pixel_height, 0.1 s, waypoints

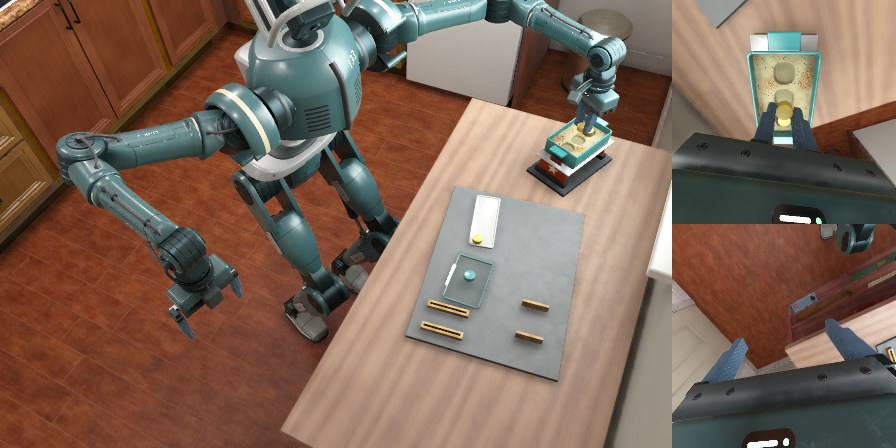R -317 992 558, 0 100 0, 70 0 71, 110. L 538 1067 1092, 0 100 -1, -42 1 91, 22. Base. Camera 1221, -6 79 61, 100 8 0

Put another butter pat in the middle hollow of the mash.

R212310229 L582124150500500500499 B500500500
